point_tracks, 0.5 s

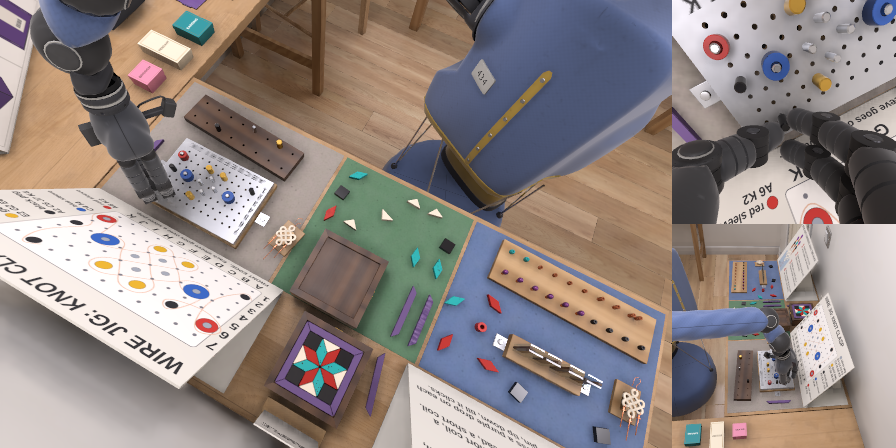R -333 -70 620, -7 57 82, 55 71 -44, 0, tips 0 -12 177, 15 12 179, -15 8 177. Base. Camera 634, 6 -34 -94
0: (124.9, 133.5, 0.521)
1: (152.0, 181.1, 0.624)
2: (155.4, 188.4, 0.616)
3: (0.000, -0.012, 0.177)
4: (0.015, 0.012, 0.179)
5: (-0.015, 0.008, 0.177)
base: (0.000, 0.000, 0.000)

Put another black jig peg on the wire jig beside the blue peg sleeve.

0: (125.4, 134.5, 0.523)
1: (152.3, 181.9, 0.626)
2: (155.7, 189.1, 0.617)
3: (0.000, -0.007, 0.175)
4: (0.015, 0.006, 0.177)
